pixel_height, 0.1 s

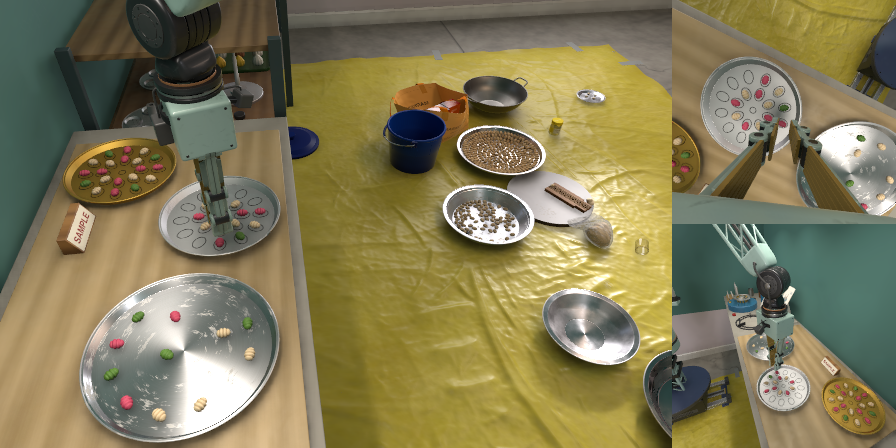R -200 574 639, 0 100 1, 42 1 -91, 22. Camera 658, 0 68 73, 100 0 0

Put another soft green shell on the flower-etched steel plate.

R196233085499483500500
